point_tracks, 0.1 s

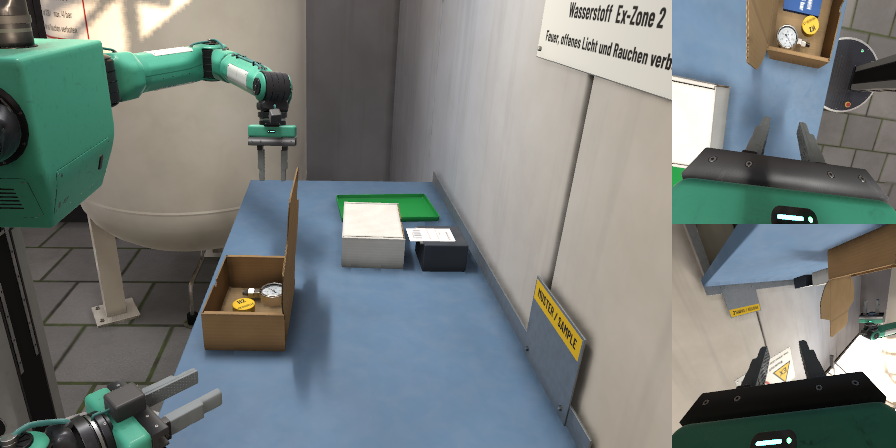R -173 210 685, 70 -23 68, -71 -30 64, 44. L -153 -116 1307, -2 98 20, -100 -2 0, 40. Base. Camera 647, 2 -92 -40
0: (105.5, 435.7, 0.604)
1: (213.2, 401.2, 0.665)
2: (185.3, 376.4, 0.706)
10: (271.6, 124.4, 1.283)
11: (259.4, 174.6, 1.307)
12: (284.2, 175.1, 1.307)
base: (0.000, 0.000, 0.000)

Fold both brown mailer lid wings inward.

0: (106.0, 435.4, 0.604)
1: (213.7, 401.1, 0.665)
2: (185.8, 376.4, 0.706)
10: (271.9, 124.6, 1.284)
11: (259.6, 174.7, 1.307)
12: (284.4, 175.2, 1.307)
base: (-0.020, -0.022, 0.000)
